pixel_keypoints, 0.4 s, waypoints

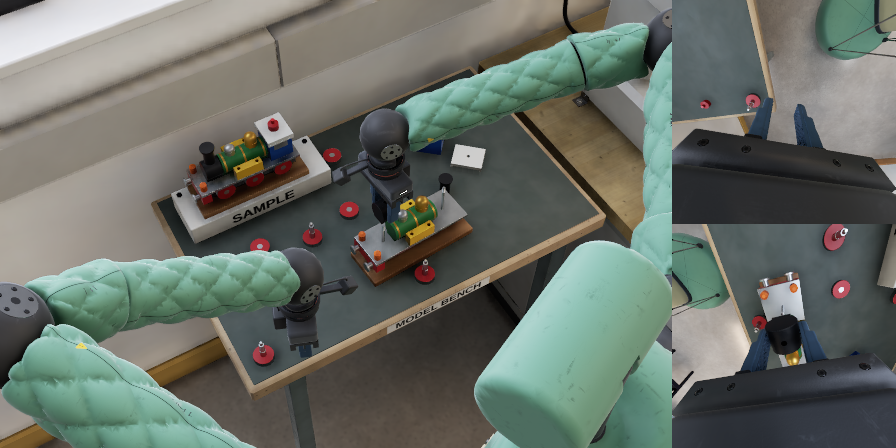R 93 -31 1718, 4 58 81, -54 -67 51, 40. L -55 201 1562, 4 58 81, 12 80 -58, 31. Base. Camera 1552, -4 -59 -81

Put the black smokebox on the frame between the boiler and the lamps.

R546426509553499509538471507 L464619500 B500500500
